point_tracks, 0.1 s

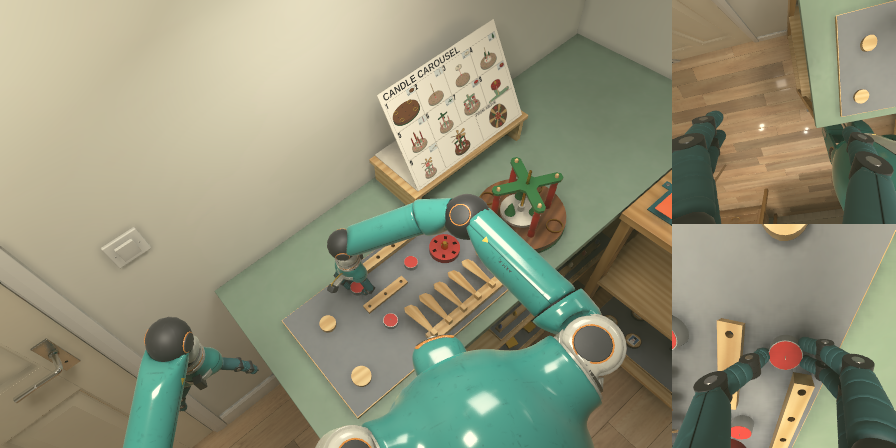R 57 169 1405, 18 52 84, -79 -43 44, 31, tips 0 -24 147, 12 24 147, -12 24 147. L -233 313 1014, 13 56 82, 92 -38 11, 126, tips 0 75 145, 12 -74 147, -12 -74 147. Base. Camera 1286, -14 -56 -82
0: (349.2, 265.6, 1.305)
1: (363.9, 290.1, 1.394)
2: (348.7, 281.0, 1.416)
3: (0.000, -0.024, 0.147)
4: (0.012, 0.024, 0.147)
5: (-0.012, 0.024, 0.147)
10: (193.8, 363.0, 0.916)
11: (250.6, 368.0, 1.022)
12: (180.0, 399.3, 1.006)
13: (0.000, 0.075, 0.145)
14: (0.012, -0.074, 0.147)
15: (-0.012, -0.074, 0.147)
base: (0.000, 0.000, 0.000)

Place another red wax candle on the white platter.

0: (349.2, 265.4, 1.304)
1: (361.6, 288.5, 1.396)
2: (350.9, 282.2, 1.412)
3: (0.000, -0.015, 0.144)
4: (0.012, 0.017, 0.145)
5: (-0.012, 0.018, 0.146)
10: (193.8, 362.9, 0.915)
11: (250.6, 367.9, 1.022)
12: (179.9, 399.3, 1.006)
